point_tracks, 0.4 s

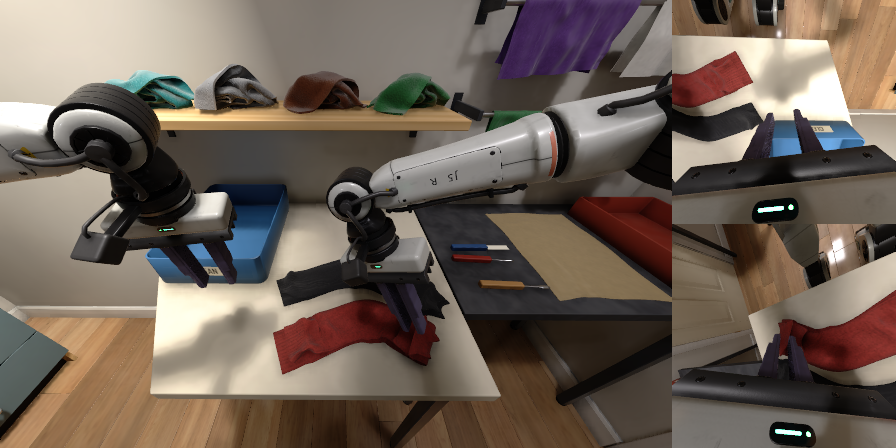R 135 174 394, 43 83 36, -77 13 63, 15. L -207 92 389, -3 68 73, -99 10 -13, 36. Base. Head 0 38. Camera 451, 0 -79 -61
0: (388.0, 270.5, 0.351)
1: (421.8, 323.4, 0.383)
2: (402.4, 320.4, 0.405)
10: (184.0, 230.5, 0.301)
11: (198.7, 277.9, 0.385)
12: (233.0, 273.7, 0.393)
base: (0.000, 0.000, 0.000)
head: (-0.002, 0.659)

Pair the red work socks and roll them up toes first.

0: (418.2, 273.8, 0.326)
1: (432.8, 327.8, 0.376)
2: (411.5, 321.4, 0.394)
10: (184.1, 230.6, 0.301)
11: (198.7, 277.9, 0.385)
12: (233.0, 273.7, 0.393)
